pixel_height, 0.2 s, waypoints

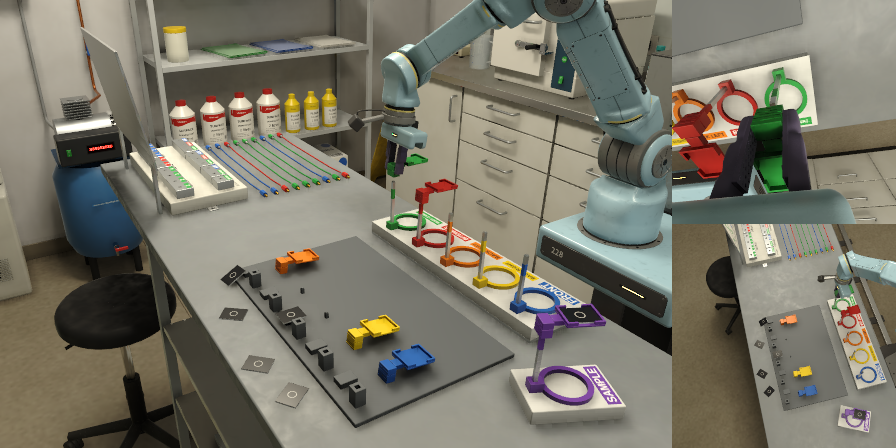R 112 435 1172, -12 99 -7, -50 0 86, 23. Base. Camera 612, 0 44 90, 100 1 0

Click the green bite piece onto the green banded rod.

R390166171500500500477
